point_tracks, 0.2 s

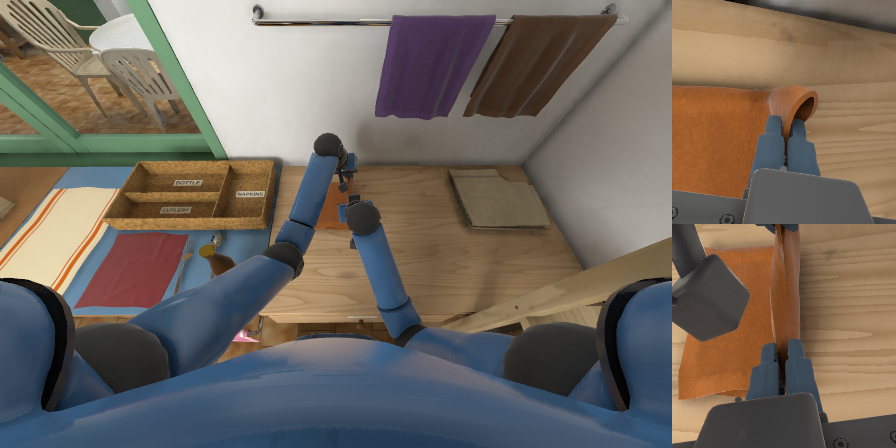R 49 -55 742, -6 -19 98, 99 -14 3, 9. L 46 -180 823, 30 10 95, 95 -2 -30, 7. Base. Head 0 58. Camera 1501, 0 -53 -85
0: (355.5, 211.2, 0.624)
1: (345.7, 206.5, 0.742)
2: (354.5, 205.2, 0.742)
10: (338.4, 160.7, 0.710)
11: (351.5, 172.4, 0.820)
12: (344.3, 173.1, 0.827)
base: (0.000, 0.000, 0.000)
head: (-0.001, 1.012)

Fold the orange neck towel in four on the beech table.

0: (348.8, 211.7, 0.625)
1: (341.6, 206.9, 0.743)
2: (349.2, 205.7, 0.743)
10: (331.4, 160.8, 0.713)
11: (347.1, 172.1, 0.820)
12: (340.0, 173.1, 0.829)
